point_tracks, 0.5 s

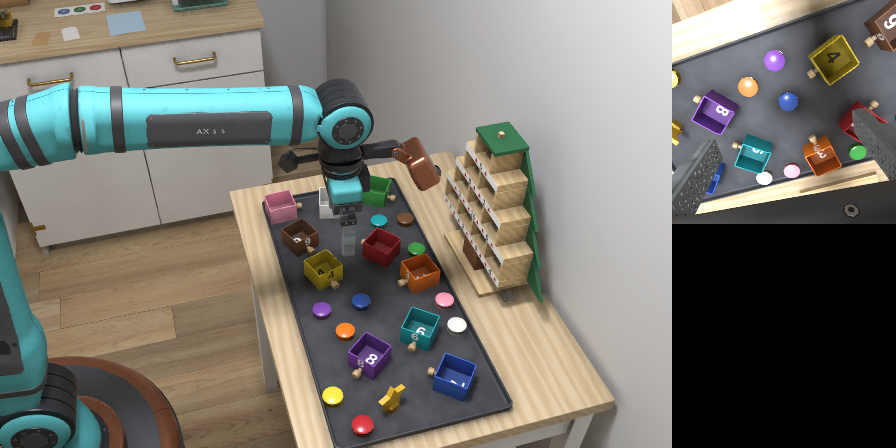R 9 1 1219, 1 73 68, -18 -67 72, 110. Camera 1050, -1 -73 -68
0: (340.1, 167.9, 1.137)
1: (347.8, 249.9, 1.172)
2: (333.3, 198.8, 1.266)

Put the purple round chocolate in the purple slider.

0: (337.0, 179.2, 1.151)
1: (340.9, 246.3, 1.209)
2: (333.9, 220.7, 1.256)
